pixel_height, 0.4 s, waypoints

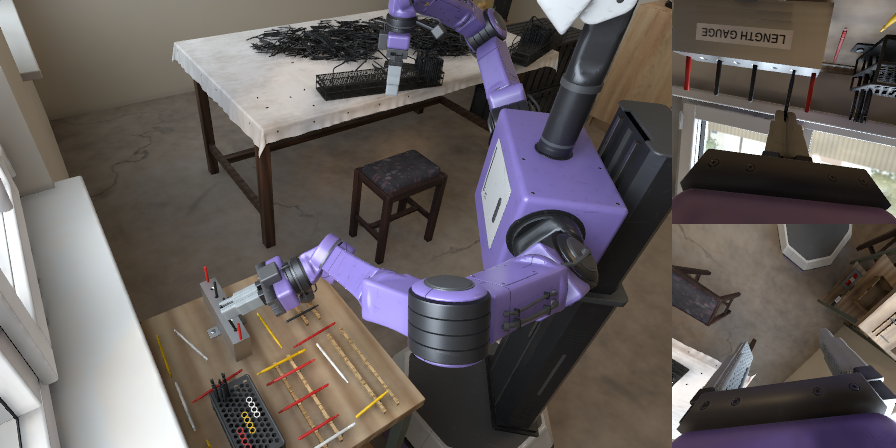R 161 453 1064, 0 100 0, -16 0 -99, 94. L -165 662 520, -88 34 -32, 34 0 -94, 4. Camera 789, 3 65 76, 100 -4 0

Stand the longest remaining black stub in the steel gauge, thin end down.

R393080335 L237309118500500500496
